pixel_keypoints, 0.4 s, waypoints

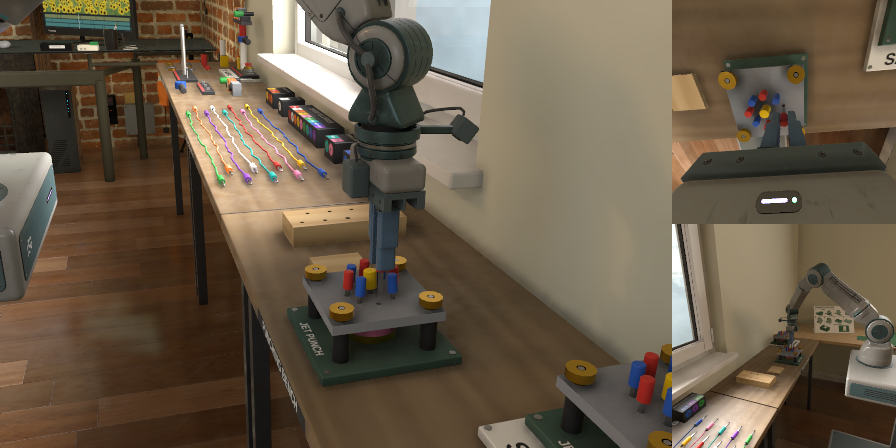R 53 36 765, -1 94 35, 30 34 -89, 11. Base. Camera 428, 2 -94 -35

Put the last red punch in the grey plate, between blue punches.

R549400502541547496548556508 B500500500
